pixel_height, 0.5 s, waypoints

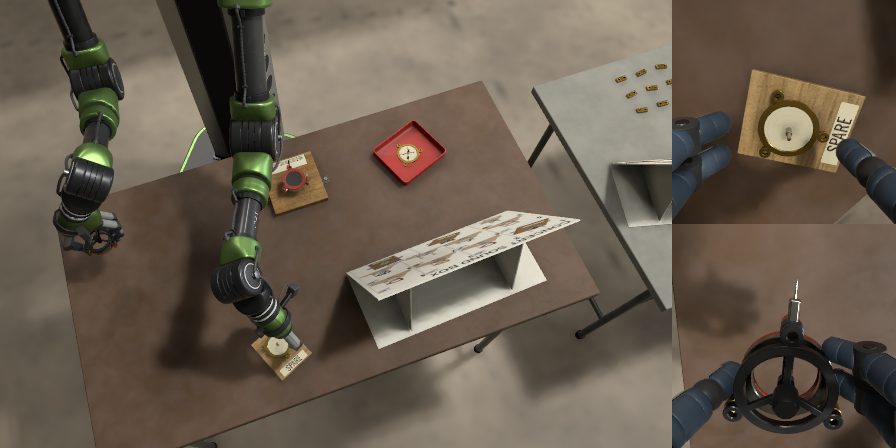R -545 1216 491, 0 100 0, 87 0 50, 50, tips 0 -34 145, 12 32 147, -12 34 147. L -138 1258 291, 0 100 0, 78 0 -63, 67, tips 0 43 145, 12 -42 147, -12 -42 146. Base. Camera 1341, -1 92 40, 100 1 0

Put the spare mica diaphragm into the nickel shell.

R098239125500500500484t500510498i500494499m500491499 L275342041500554500501t500500500i500500500m500500500 B500500500
